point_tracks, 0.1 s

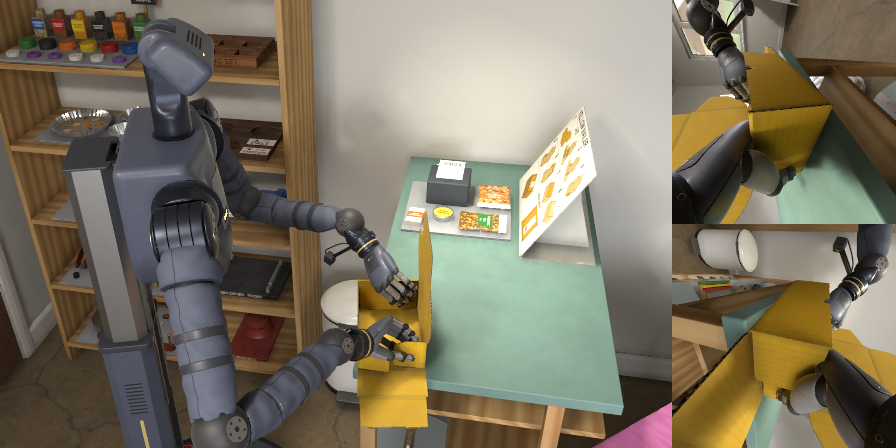R 153 281 1554, 84 46 30, 0 -54 84, 0, tips 11 39 124, 22 51 126, 4 51 123, -12 50 120, -28 50 110. L 164 174 1724, 75 57 34, 3 -54 84, 10, tips 16 -34 123, 22 -60 124, 4 -59 124, -12 -57 121, -28 -60 109. Base. Camera 1951, -2 -84 -54
0: (360.1, 330.8, 1.518)
1: (406.8, 357.2, 1.546)
2: (406.0, 350.7, 1.562)
3: (0.011, 0.039, 0.124)
4: (0.022, 0.051, 0.126)
5: (0.004, 0.051, 0.123)
6: (-0.012, 0.050, 0.120)
7: (-0.028, 0.050, 0.110)
10: (367.1, 268.4, 1.683)
11: (403.8, 292.4, 1.736)
12: (404.4, 300.3, 1.711)
13: (0.016, -0.034, 0.123)
14: (0.022, -0.060, 0.124)
15: (0.004, -0.059, 0.124)
16: (-0.012, -0.057, 0.121)
17: (-0.028, -0.060, 0.109)
base: (0.000, 0.000, 0.000)

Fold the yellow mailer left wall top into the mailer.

0: (360.4, 337.3, 1.525)
1: (407.2, 363.1, 1.552)
2: (406.3, 356.4, 1.569)
3: (0.020, 0.076, 0.103)
4: (0.018, 0.026, 0.114)
5: (0.005, 0.043, 0.120)
6: (-0.012, 0.048, 0.119)
7: (-0.026, 0.047, 0.109)
10: (367.9, 272.0, 1.688)
11: (404.7, 295.5, 1.740)
12: (405.3, 304.1, 1.713)
14: (0.023, -0.062, 0.124)
15: (0.004, -0.061, 0.124)
16: (-0.012, -0.060, 0.121)
17: (-0.027, -0.063, 0.109)
